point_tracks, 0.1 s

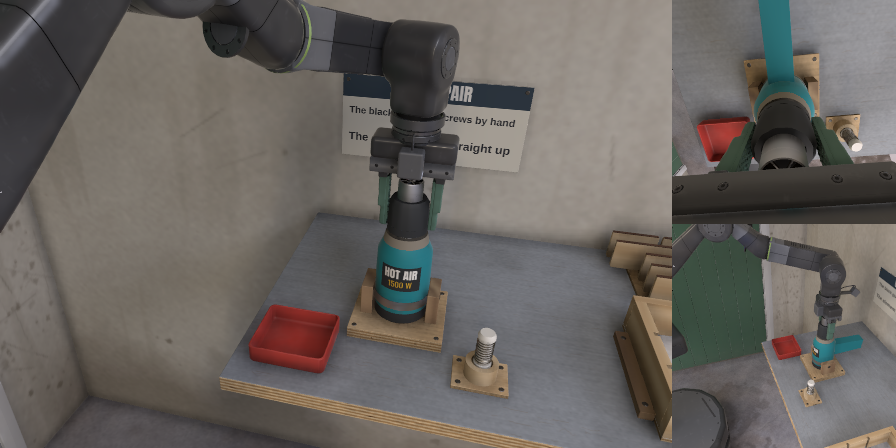R 102 -10 757, -2 87 49, 97 13 -21, 57. Camera 539, 1 -87 -49
0: (414.9, 135.1, 0.698)
1: (380.4, 212.3, 0.765)
2: (434.7, 219.5, 0.749)

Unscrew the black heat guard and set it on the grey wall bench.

0: (414.7, 135.1, 0.698)
1: (384.0, 213.0, 0.763)
2: (430.6, 218.7, 0.750)
